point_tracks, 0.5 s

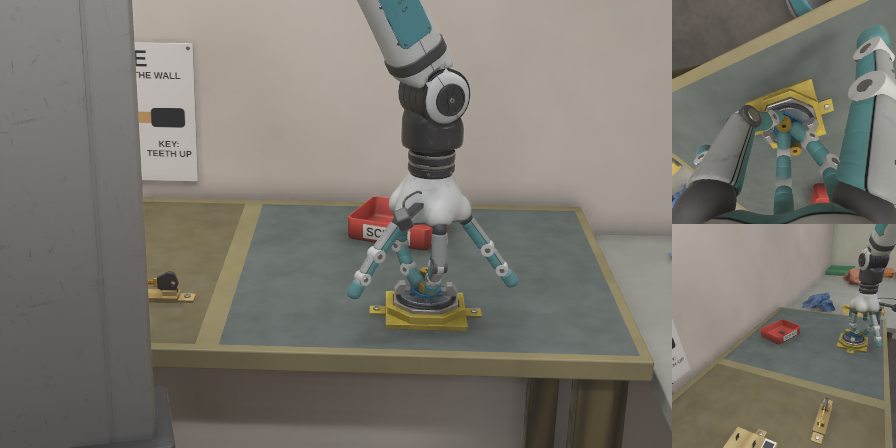R 119 74 1471, -1 94 35, -21 -34 92, 13, tips 0 -15 147, 105 -34 136, 9 12 146, -9 12 147, -103 -33 137. Camera 647, 1 -94 -35
0: (429.3, 192.8, 1.429)
1: (429.6, 284.3, 1.456)
2: (422.4, 274.4, 1.487)
3: (0.000, -0.015, 0.147)
4: (0.105, -0.034, 0.136)
5: (0.009, 0.012, 0.146)
6: (-0.009, 0.012, 0.147)
7: (-0.103, -0.033, 0.137)

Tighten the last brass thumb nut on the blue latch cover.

0: (429.7, 193.1, 1.430)
1: (421.1, 281.7, 1.465)
2: (430.9, 277.5, 1.478)
3: (0.000, 0.000, 0.138)
4: (0.092, -0.030, 0.144)
5: (0.001, 0.001, 0.139)
6: (0.000, 0.000, 0.139)
7: (-0.100, -0.033, 0.140)
